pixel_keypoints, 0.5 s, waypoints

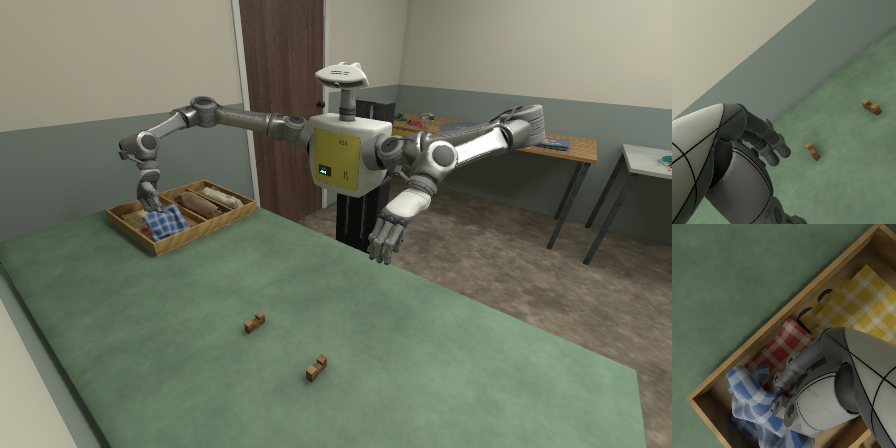R -603 -46 1035, 62 78 -8, -67 57 47, 0, tips 19 52 131, 27 63 136, 6 60 135, -11 55 132. L 113 60 682, -16 92 35, 63 -17 75, 64, tips 12 -11 134, 25 -91 135, 7 -91 135, -12 -91 131. Base. Camera 1410, 3 -87 -50

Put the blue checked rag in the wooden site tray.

R290427561309462563308467564t502520490i495481492m500492496r500500500 L561463500559530504538545496t500500500i500500500m500500500r500500500 B500500500
